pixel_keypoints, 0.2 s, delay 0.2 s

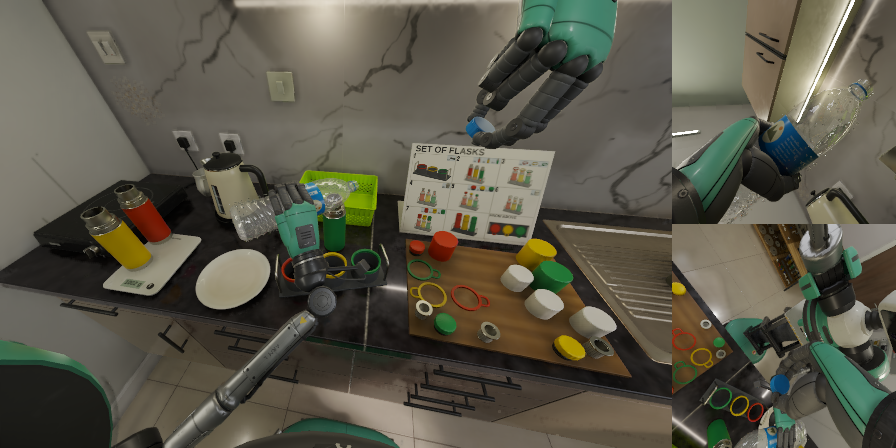R 171 -113 256, -27 46 85, 0 88 -48, 23, tips 15 27 124, 23 65 125, 6 65 125, -10 43 56, -22 42 51. L -97 -51 490, -46 -50 73, -6 84 53, 39, tips 19 -20 123, 21 -79 125, 4 -71 128, -13 -73 121, -28 -78 109. Base. Head 10 40. Camera 552, -1 -74 -67

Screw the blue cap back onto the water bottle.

R861126445685334459689355480t502517495i498490497m500492497r500500500l500500500 L489505429480478463477450480t500457484i499517498m501522491r500503499l500502500 B500500500
